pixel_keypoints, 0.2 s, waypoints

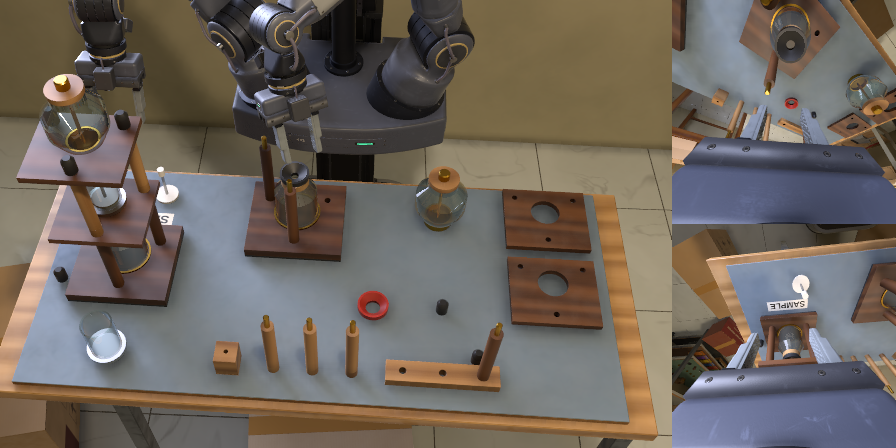R -406 -201 1457, -1 79 61, 100 5 -5, 72. L -60 -129 1357, 16 81 57, 90 -36 26, 48. Base. Camera 1280, 0 -60 -80

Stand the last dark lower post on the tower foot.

R273250500260336500308340500 L473320477502405478467424478 B500500500
